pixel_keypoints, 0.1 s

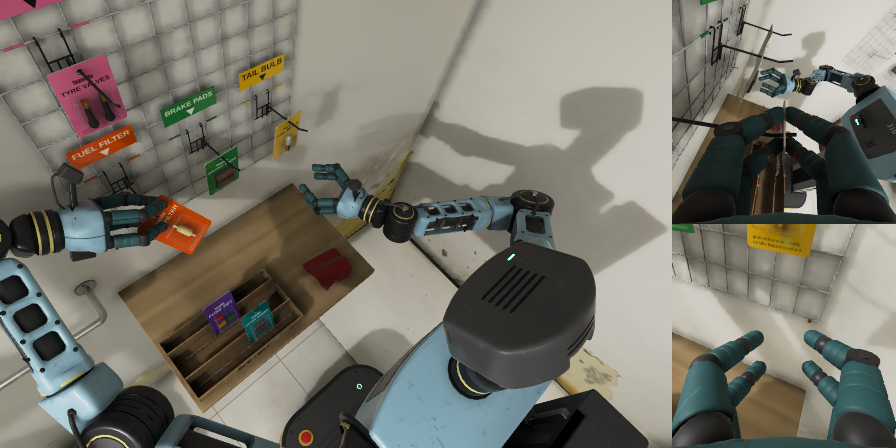R -54 -95 998, -87 -42 26, 48 -81 32, 39, tips 19 -28 131, 19 28 131, -19 28 131, -19 -28 131. L -279 -15 682, 73 -17 66, 67 37 -65, 0, tips 19 6 130, 19 -6 130, -19 -6 130, -19 6 130. Base. Camera 1818, 14 -49 -86

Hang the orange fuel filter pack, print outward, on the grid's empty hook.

R522468500i500500500r500500500 L234491500320484518315475515t500487494i500521487m500522486r500480488 B500500500
